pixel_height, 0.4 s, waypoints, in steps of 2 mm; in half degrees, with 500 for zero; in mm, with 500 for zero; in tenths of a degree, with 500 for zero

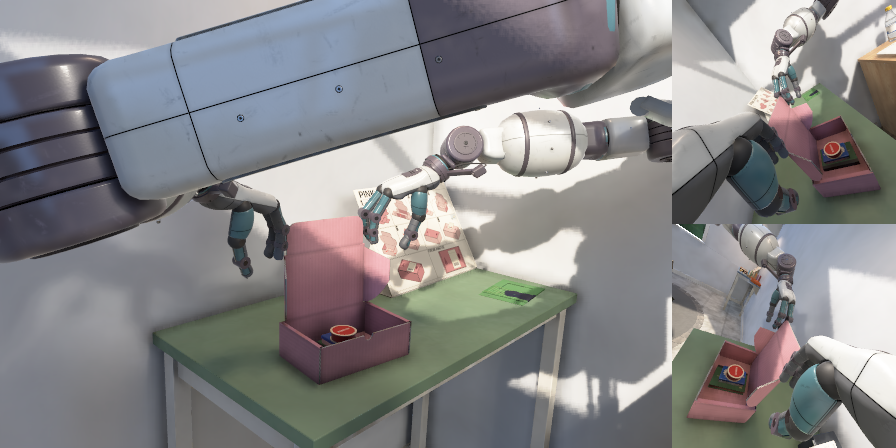R 121 258 1088, -23 97 -3, -94 -23 -27, 53, tips 22 21 153, 30 94 155, 6 95 155. L -128 260 910, 11 97 20, -56 23 -79, 53, tips 21 -21 153, 30 -95 155, 6 -95 155. Base. Camera 1267, 1 21 98, 100 -3 0

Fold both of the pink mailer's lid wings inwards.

R382236503464531483500t500500500i500499500m500500500 L253256502472470471499t501500500m500499500 B500500500
